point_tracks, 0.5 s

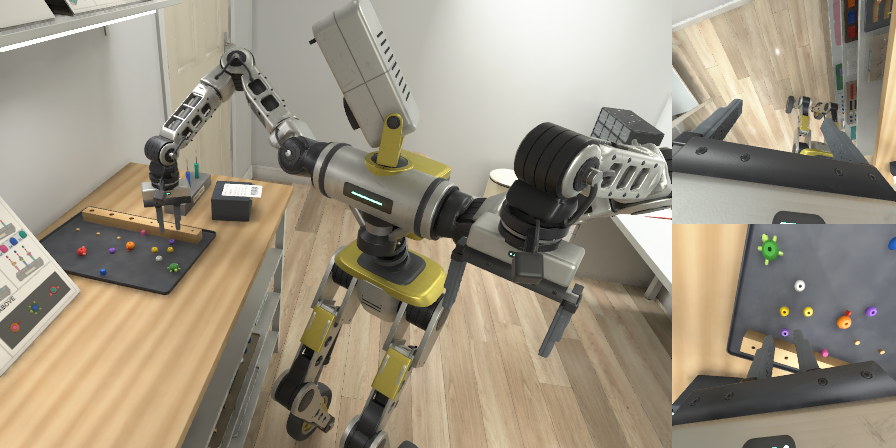R -432 4 1208, -10 85 52, -92 13 -38, 28. L 193 116 559, -10 85 52, -81 -37 46, 110. Base. Camera 742, 10 -85 -52
0: (164.5, 183.4, 1.145)
1: (178.4, 223.3, 1.217)
2: (159.0, 225.7, 1.199)
10: (526.7, 235.5, 0.497)
11: (445.9, 295.0, 0.589)
12: (550.5, 345.6, 0.529)
base: (0.000, 0.000, 0.000)

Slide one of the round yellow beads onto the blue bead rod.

0: (163.7, 191.9, 1.133)
1: (177.6, 231.9, 1.204)
2: (158.0, 234.5, 1.186)
10: (526.8, 235.8, 0.497)
11: (446.0, 295.2, 0.589)
12: (550.5, 345.9, 0.529)
